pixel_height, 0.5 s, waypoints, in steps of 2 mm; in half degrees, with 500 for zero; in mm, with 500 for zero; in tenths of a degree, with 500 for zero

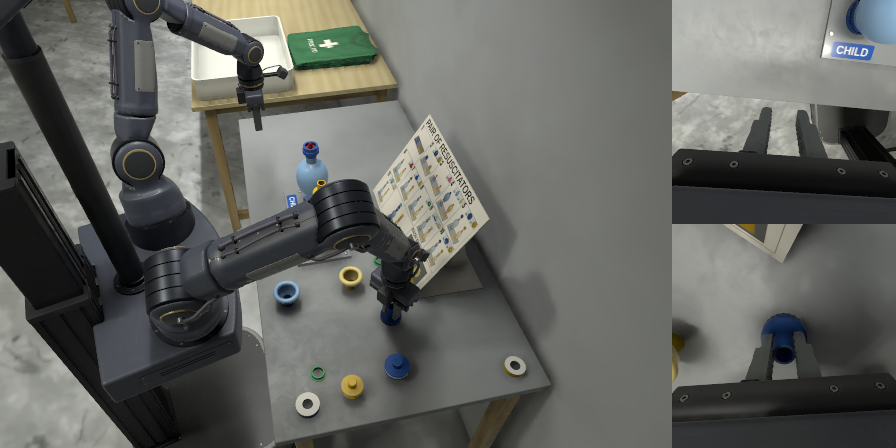R 124 1001 672, 0 100 -1, 72 0 -69, 21. L -236 807 1192, 0 100 0, 21 0 -98, 27. Base. Camera 1749, -1 72 70, 100 1 0

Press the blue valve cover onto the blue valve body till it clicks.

R388290401500500500487 L257122471500500500500 B500500500
